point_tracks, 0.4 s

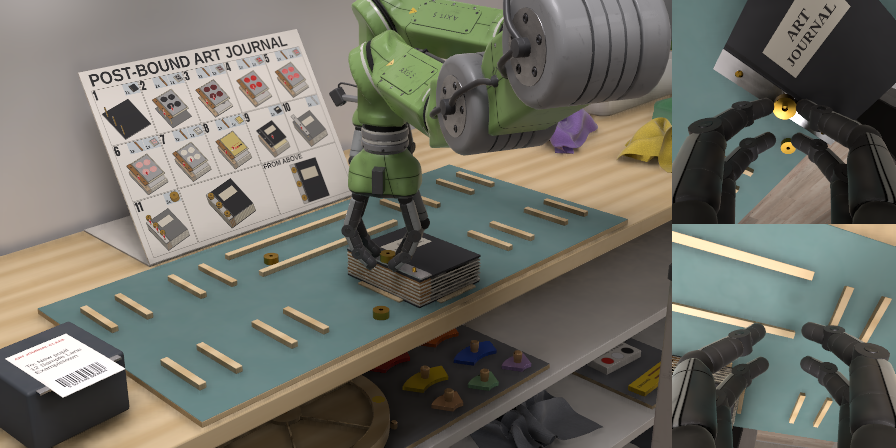R 71 -67 1579, 2 92 38, 53 -33 78, 32, tips 18 -24 147, 18 24 146, -18 24 146, -18 -24 147. L 65 40 1362, 2 92 38, 97 7 -23, 19, tips 18 18 147, 18 -17 146, -18 -15 147, -18 15 147. Base. Camera 626, -2 -92 -38
0: (381.3, 103.8, 1.533)
1: (372.8, 184.4, 1.558)
2: (389.4, 174.3, 1.599)
3: (0.018, -0.024, 0.147)
4: (0.018, 0.024, 0.146)
5: (-0.018, 0.024, 0.146)
6: (-0.018, -0.024, 0.147)
10: (384.0, 168.0, 1.317)
11: (398.7, 254.6, 1.358)
12: (369.7, 252.2, 1.367)
13: (0.018, 0.018, 0.147)
14: (0.018, -0.017, 0.146)
15: (-0.018, -0.015, 0.147)
16: (-0.018, 0.015, 0.147)
base: (0.000, 0.000, 0.000)

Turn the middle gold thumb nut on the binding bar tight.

0: (381.0, 103.7, 1.533)
1: (372.7, 184.3, 1.559)
2: (389.2, 174.3, 1.599)
3: (0.019, -0.024, 0.147)
10: (374.6, 167.1, 1.324)
11: (378.8, 254.6, 1.362)
12: (370.7, 249.1, 1.379)
13: (0.018, 0.008, 0.143)
14: (0.018, -0.005, 0.141)
15: (-0.018, -0.004, 0.141)
16: (-0.018, 0.003, 0.141)
